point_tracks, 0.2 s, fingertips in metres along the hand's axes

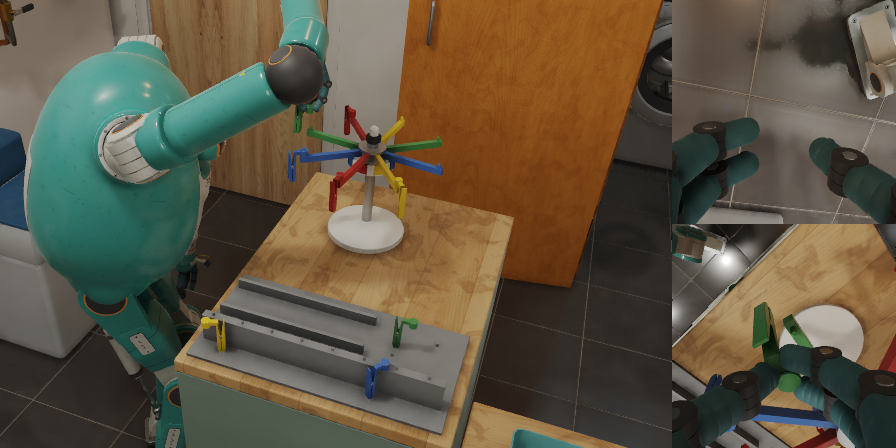R -59 -250 1465, 6 85 53, 85 -32 42, 2, tips 0 -11 144, 12 5 145, -12 13 147. L -466 203 2186, -11 85 51, -17 50 -85, 30, tips 0 24 146, 12 -23 147, -12 -23 147. Base. Camera 1829, 5 -81 -58
0: (301.9, 46.6, 1.402)
1: (302.0, 104.4, 1.460)
2: (311.3, 101.8, 1.469)
3 thumb: (0.000, -0.011, 0.144)
4 index: (0.012, 0.005, 0.145)
5 middle: (-0.012, 0.013, 0.147)
10: (184.8, 256.5, 2.124)
11: (182.1, 293.1, 2.165)
12: (187.7, 283.9, 2.207)
13 thumb: (0.000, 0.024, 0.146)
14 index: (0.012, -0.023, 0.147)
15 middle: (-0.012, -0.023, 0.147)
base: (0.000, 0.000, 0.000)

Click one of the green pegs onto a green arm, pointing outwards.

0: (301.5, 47.3, 1.405)
1: (303.1, 104.9, 1.464)
2: (311.4, 102.4, 1.472)
3 thumb: (0.000, 0.017, 0.128)
4 index: (0.012, -0.014, 0.135)
5 middle: (-0.012, -0.017, 0.131)
10: (184.7, 256.6, 2.124)
11: (181.9, 293.2, 2.165)
12: (187.6, 283.9, 2.208)
